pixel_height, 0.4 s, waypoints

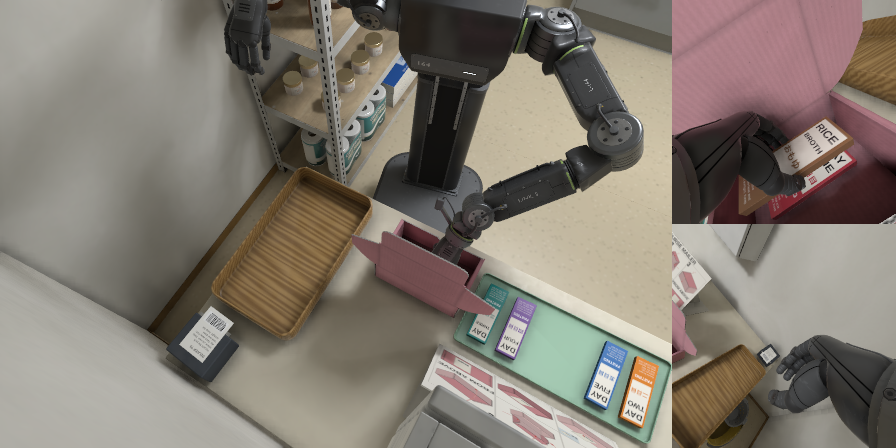R -177 602 632, 0 100 0, -34 0 -94, 22, tips 12 22 104, 18 57 105, 3 56 105, -10 57 102, -23 59 92. L 147 1080 416, -21 97 8, 53 4 85, 43, tips 13 -10 104, 17 -65 106, 3 -65 105, -11 -65 102, -23 -64 92. Base. Camera 1162, -7 89 45, 100 7 0

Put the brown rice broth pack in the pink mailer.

R261061560500500500501t500500500i500500500m500500500r500500500l500501500 L424272029500500500486t500495500i500503500m500502500r500501500l500502500 B500500500
